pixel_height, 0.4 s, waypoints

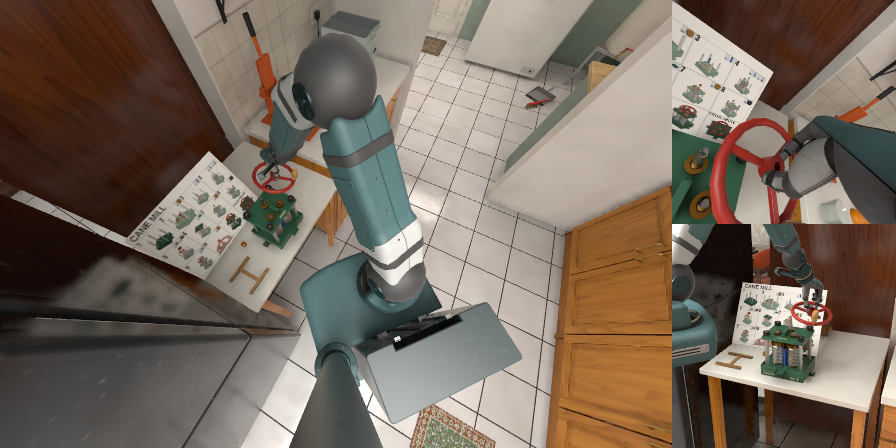R -223 651 527, 0 100 1, -62 -1 78, 12, tips 22 28 124, 16 65 125, 6 45 63. Base. Camera 929, 0 90 44, 100 0 0

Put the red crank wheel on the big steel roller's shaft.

R258184287500484500488t498527490i503476491m500500500 B500500500
